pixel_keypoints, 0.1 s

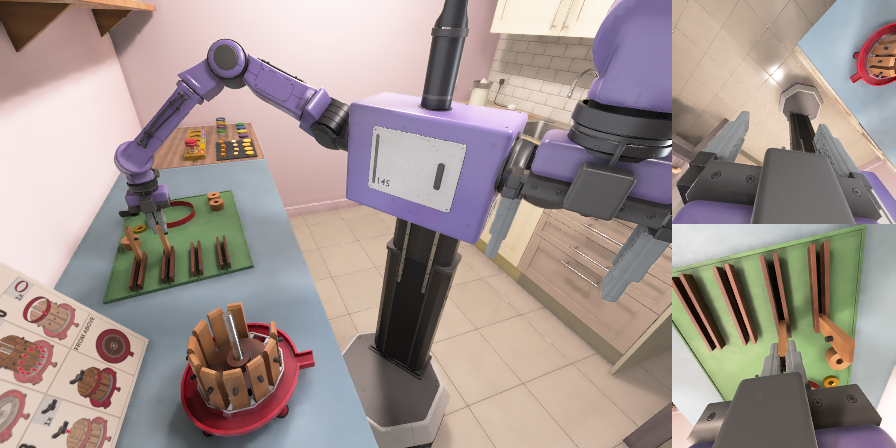R -508 11 869, -2 83 56, -92 20 -33, 11. L 219 39 310, -2 83 56, -81 -34 48, 94. Base. Camera 1468, 2 -83 -56

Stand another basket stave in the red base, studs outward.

R309446495327501494319503498 L772386500 B500500500
